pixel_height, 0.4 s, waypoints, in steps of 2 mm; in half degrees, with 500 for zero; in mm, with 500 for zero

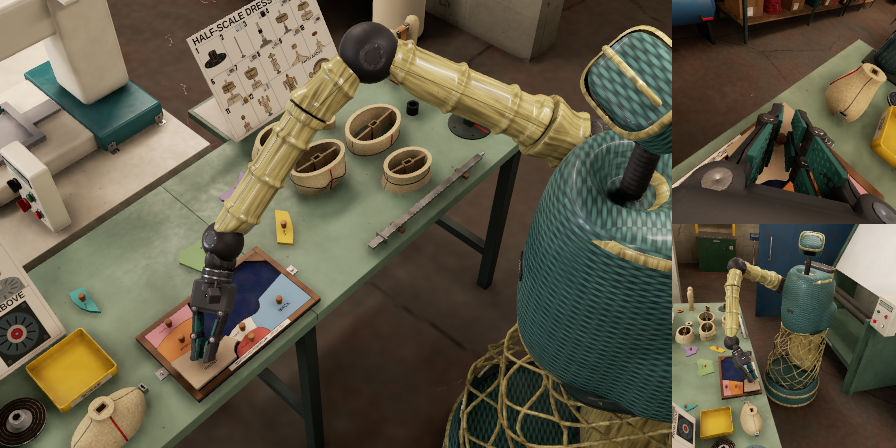R -300 1349 816, -18 62 -76, -98 -2 22, 14. Camera 2176, -2 76 65, 100 2 0

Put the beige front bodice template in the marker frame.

R204352411500500500487
